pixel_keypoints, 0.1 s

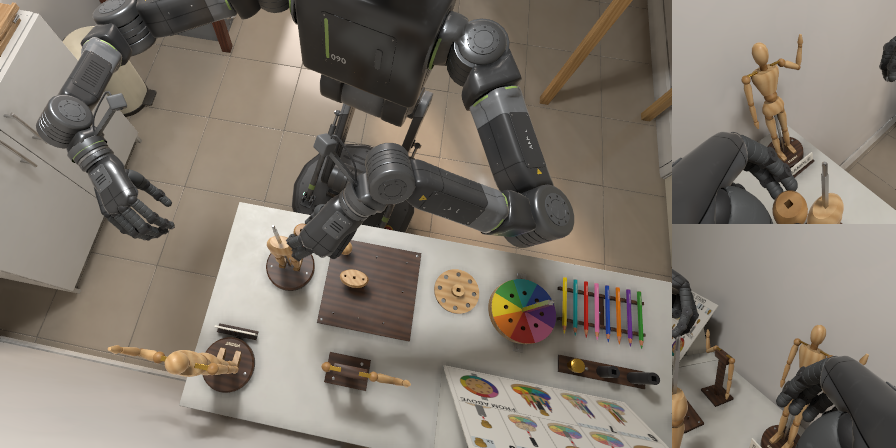R -321 -20 770, 53 45 71, 27 71 -65, 50, tips 15 14 125, 21 79 126, 4 80 125, -12 80 122, -27 82 109. L -61 14 758, -38 7 92, 53 -80 28, 27, tips 14 -25 124, 24 -67 125, 6 -69 125, -10 -41 59, -22 -40 54. Base. Camera 1033, 0 -33 -94

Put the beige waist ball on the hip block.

R270432500330462502330504498t500500500i500500500m500500500r500500500l500500500 L468484446452481452442504456t501496499i500501499m500503499r500500500l500500500 B500500500
